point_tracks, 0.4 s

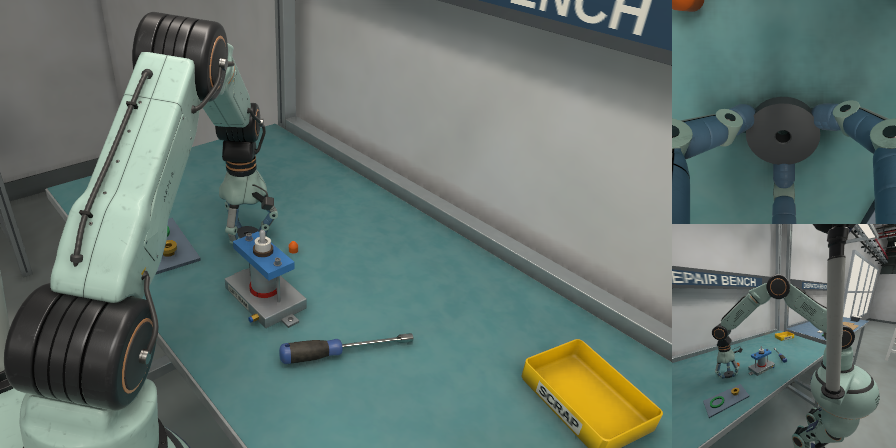R -190 19 1254, -2 84 54, -98 7 -16, 45, tips 0 -32 146, 27 15 146, -25 15 146. Base. Camera 1591, 3 -83 -55
0: (241.4, 182.0, 1.189)
1: (260.5, 230.8, 1.259)
2: (229.2, 233.1, 1.249)
3: (0.000, -0.032, 0.146)
4: (0.027, 0.015, 0.146)
5: (-0.025, 0.015, 0.146)
base: (0.000, 0.000, 0.000)

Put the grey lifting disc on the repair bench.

0: (241.6, 184.8, 1.192)
1: (261.8, 233.1, 1.263)
2: (228.2, 235.7, 1.252)
3: (0.000, -0.035, 0.146)
4: (0.030, 0.017, 0.146)
5: (-0.028, 0.016, 0.145)
